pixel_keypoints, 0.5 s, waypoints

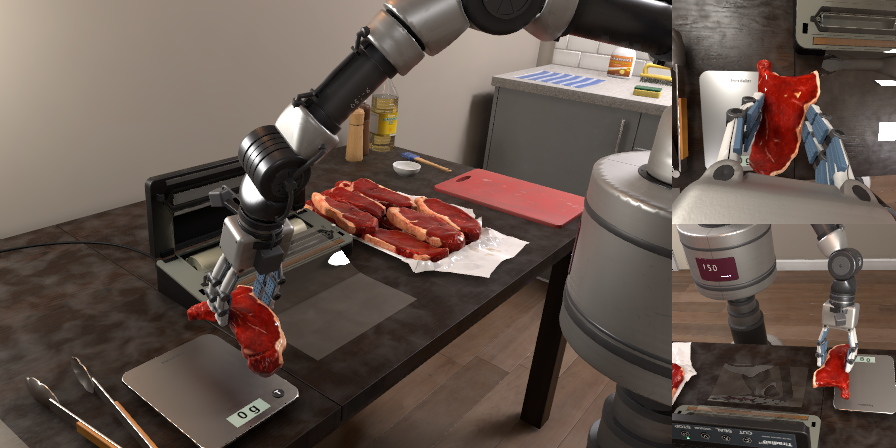R -141 113 915, -25 73 63, 81 -20 55, 64. Camera 1342, 5 -92 -40

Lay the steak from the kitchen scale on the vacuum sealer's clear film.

R456502561425585579475579547
